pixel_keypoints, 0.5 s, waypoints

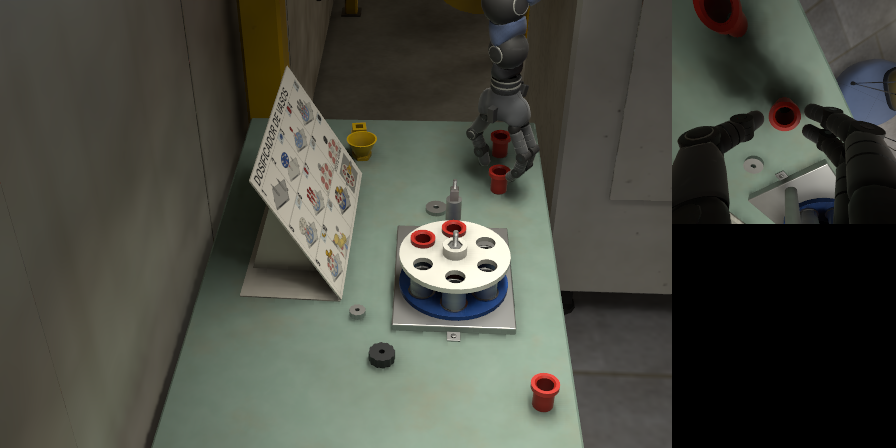R 343 -127 2020, 4 80 60, 75 37 -55, 52, tips 0 -38 176, 15 36 178, -15 37 178. Base. Camera 2009, -3 -80 -60

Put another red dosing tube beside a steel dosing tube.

R665341504646406504677425503t500500500i500501500m500500500
